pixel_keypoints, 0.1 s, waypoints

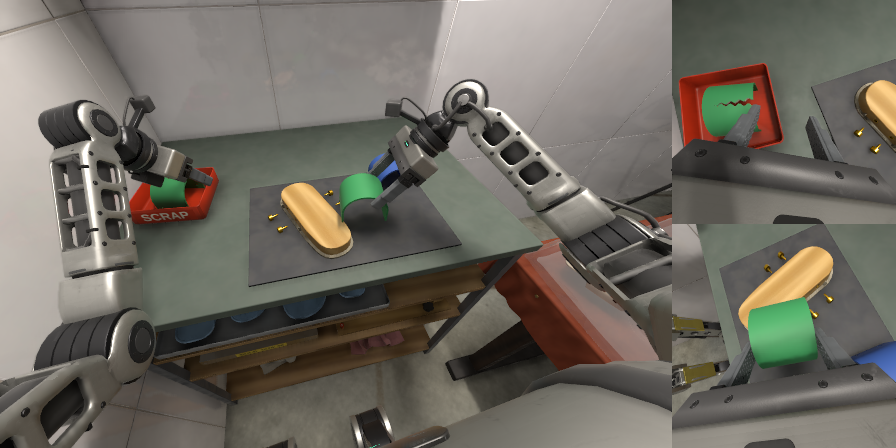R 80 -73 505, -61 57 55, -6 -73 68, 78. L -316 -105 535, 12 11 99, 95 27 -14, 65. Camera 428, 0 -68 -73

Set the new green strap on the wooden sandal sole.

R554372541518458533510419520 L319395487382440483353422491
